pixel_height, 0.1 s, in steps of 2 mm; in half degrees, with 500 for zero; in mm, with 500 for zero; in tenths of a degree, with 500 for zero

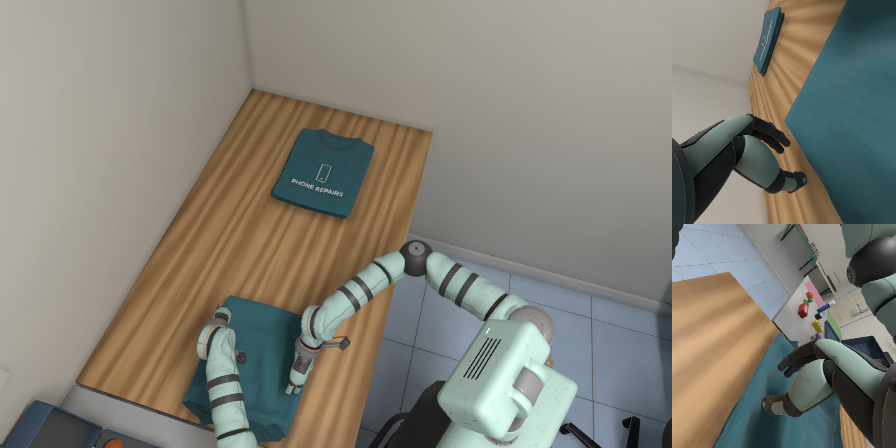R -36 1200 321, -13 99 6, -40 0 -91, 39, tips 13 14 104, 18 65 105, 3 65 105. L -258 1184 454, -40 91 7, -17 0 -99, 39, tips 13 -14 104, 18 -65 105, 3 -65 106. Base. Camera 2061, 4 83 55, 100 -5 0

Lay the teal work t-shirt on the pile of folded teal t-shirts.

R297380431500500500501t499500500m500500500 L215326439500500500499t500500500i500500500 B504489500
